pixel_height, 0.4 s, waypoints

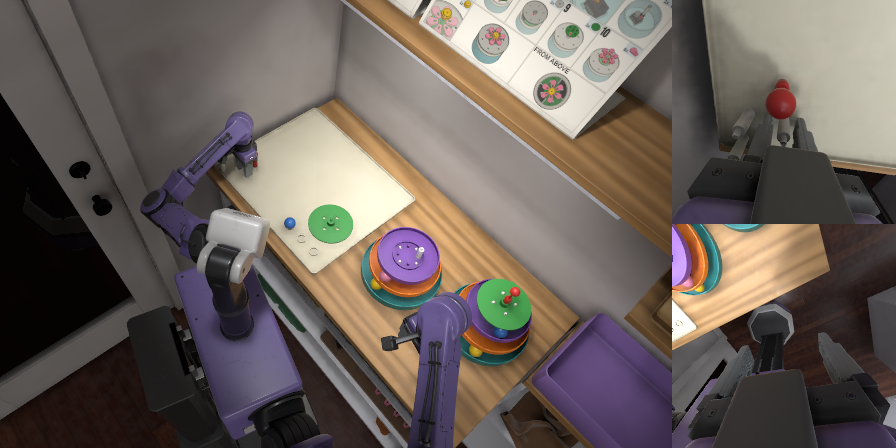R 255 1001 316, 0 100 0, 43 0 -90, 94. L -197 1336 1041, 0 100 0, 65 0 -76, 31. Base. Camera 1367, 7 84 53, 100 -8 0

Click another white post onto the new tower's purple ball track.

R417354366 L244169030500500500469
